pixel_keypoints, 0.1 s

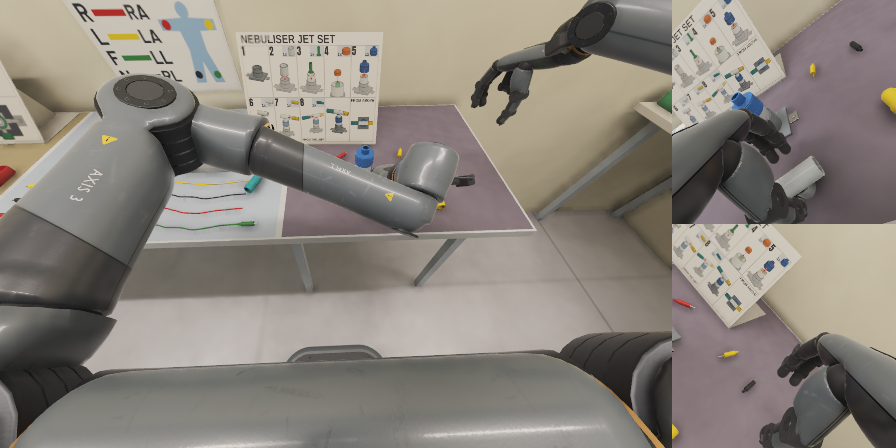R 343 -256 496, 1 56 83, -29 -79 54, 58, tips 17 10 123, 27 83 125, 6 84 125, -13 40 67. L 126 -56 549, 0 56 83, 23 81 -54, 53, tips 16 -12 123, 27 -82 125, 6 -81 125, -13 -40 67. Base. Camera 481, 0 -57 -82

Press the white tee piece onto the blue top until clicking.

R691227500664340504643315497t499499500i500500500m500501500r500500500 L561415525554486525545455516t500493499i500503500m500503500r500500499 B500500500
